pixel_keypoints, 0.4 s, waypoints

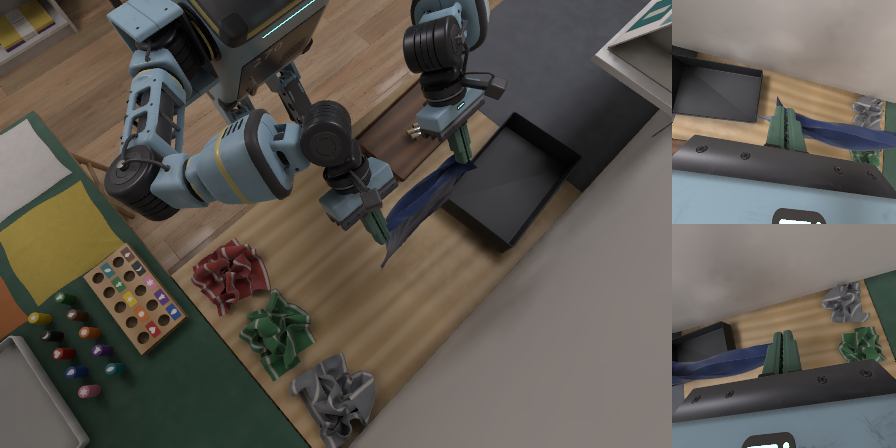R 76 18 660, 43 68 59, -75 64 -19, 2. L 232 -127 714, 42 67 61, -72 66 -24, 3. Base. Camera 1004, 0 -33 -94

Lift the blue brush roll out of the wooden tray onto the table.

R515435500547509499540520501 L609310500620402499630388501
